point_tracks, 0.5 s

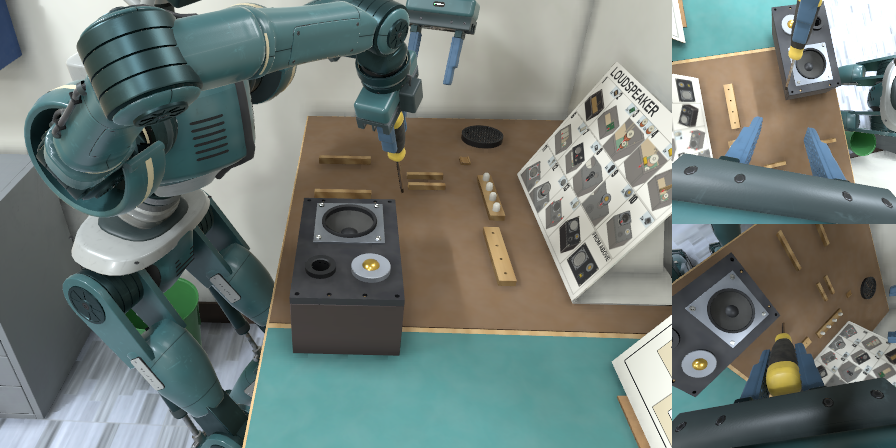R 86 -132 861, 19 50 85, 41 -82 40, 29. L 154 -247 960, -17 96 23, -90 -24 36, 55. Base. Camera 656, 0 -82 -57
0: (384.2, 75.9, 0.759)
1: (387.1, 146.5, 0.851)
2: (399.4, 121.1, 0.871)
10: (443.3, -2.6, 0.933)
11: (406.7, 70.1, 0.974)
12: (450.2, 76.9, 0.947)
base: (0.000, 0.000, 0.000)

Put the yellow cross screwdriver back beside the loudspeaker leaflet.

0: (382.9, 117.3, 0.735)
1: (397.5, 158.1, 0.845)
2: (401.6, 145.5, 0.848)
10: (441.8, 20.9, 0.885)
11: (396.0, 89.9, 0.887)
12: (443.5, 98.3, 0.861)
